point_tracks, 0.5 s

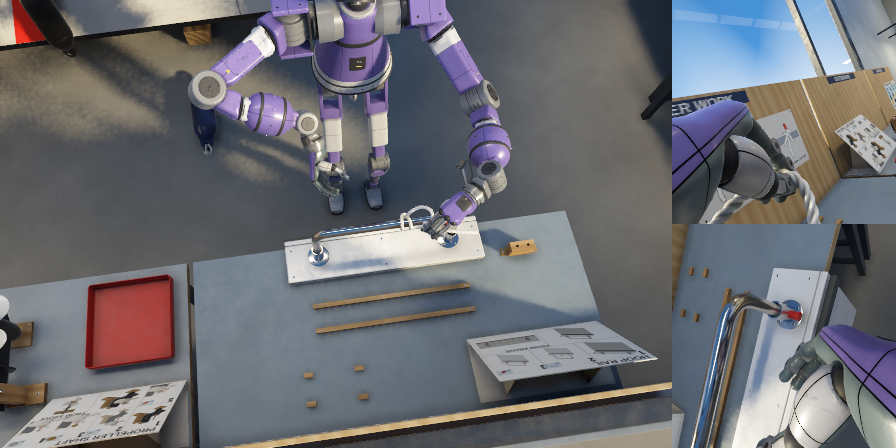R 12 -116 1597, 82 56 9, -50 62 60, 60, tips 15 9 125, 21 84 125, 4 84 125, -12 85 122. L 248 13 1416, -59 61 53, 43 -32 85, 0, tips 14 -45 125, 22 -51 126, 5 -40 122, -12 -47 122. Base. Camera 1689, -3 -37 -93
0: (306.7, 162.8, 1.586)
1: (345.7, 176.3, 1.573)
2: (332.6, 193.8, 1.621)
3: (0.015, 0.009, 0.125)
4: (0.021, 0.084, 0.125)
5: (0.004, 0.084, 0.125)
6: (-0.012, 0.085, 0.122)
10: (458.1, 200.2, 1.352)
11: (427.4, 226.7, 1.424)
12: (425.3, 229.1, 1.407)
13: (0.014, -0.045, 0.125)
14: (0.022, -0.051, 0.126)
15: (0.005, -0.040, 0.122)
16: (-0.012, -0.047, 0.122)
base: (0.000, 0.000, 0.000)

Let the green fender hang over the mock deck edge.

0: (303.5, 161.2, 1.585)
1: (343.8, 171.8, 1.581)
2: (330.5, 191.3, 1.622)
3: (0.015, 0.008, 0.124)
4: (0.021, 0.085, 0.125)
5: (0.004, 0.084, 0.126)
6: (-0.012, 0.085, 0.121)
10: (448.3, 225.5, 1.384)
11: (426.1, 249.7, 1.472)
12: (423.6, 253.5, 1.458)
13: (0.021, -0.089, 0.097)
14: (0.018, -0.022, 0.110)
15: (0.006, -0.033, 0.117)
